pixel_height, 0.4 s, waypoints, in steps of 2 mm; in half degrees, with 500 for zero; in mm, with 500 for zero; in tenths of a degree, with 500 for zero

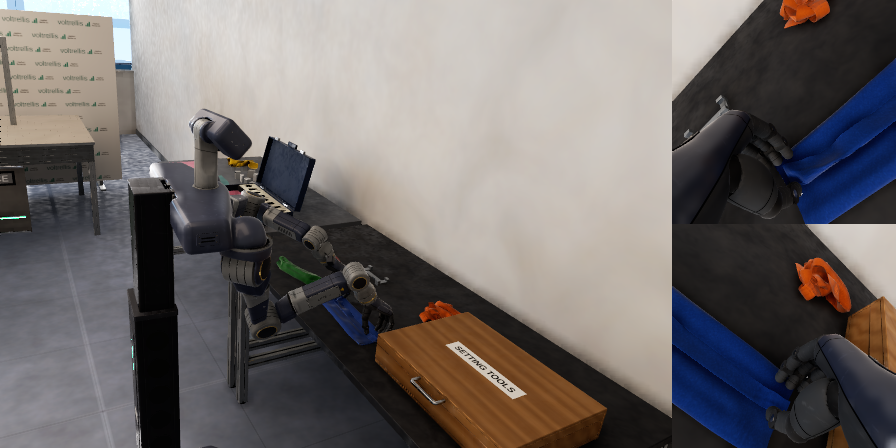R 192 913 1498, -6 100 -3, 85 7 52, 28, tips 15 25 124, 21 68 125, 4 69 125, -13 69 122, -27 71 109. L 84 913 1722, -6 100 -3, -94 -6 -33, 27, tips 15 -26 124, 21 -68 126, 4 -68 126, -12 -69 122, -28 -70 109. Base. Camera 1799, 3 35 94, 100 -8 0

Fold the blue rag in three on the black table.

R370326441498496507501t500500500i500500500l500500500 L341296442497503507499t500500500i500500500l500500500 B500500500
